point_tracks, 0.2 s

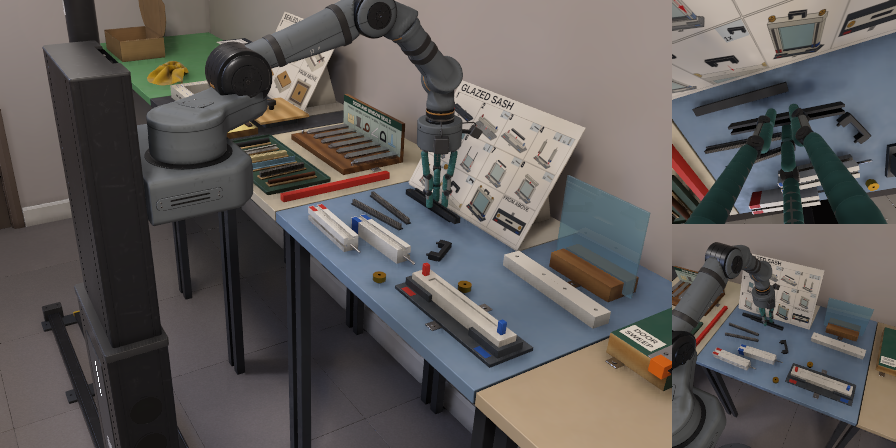R 238 -57 1677, 3 88 47, 83 23 -50, 24. Base. Camera 769, 1 -89 -45
0: (437.7, 151.5, 1.621)
1: (427.4, 196.8, 1.688)
2: (444.4, 200.9, 1.666)
base: (0.000, 0.000, 0.000)

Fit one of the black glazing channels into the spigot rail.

0: (440.9, 150.7, 1.564)
1: (438.6, 198.2, 1.628)
2: (446.7, 199.7, 1.617)
